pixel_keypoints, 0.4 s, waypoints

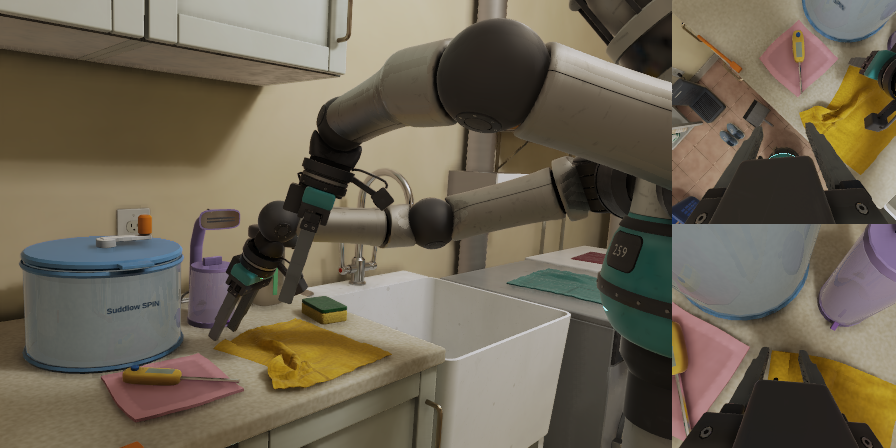R -198 185 919, -46 83 32, 42 -11 90, 43. L -62 84 696, -32 94 12, -1 -13 99, 62. Camera 352, 4 -99 -13

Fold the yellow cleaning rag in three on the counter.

R417595503379682503401666503 L481466500
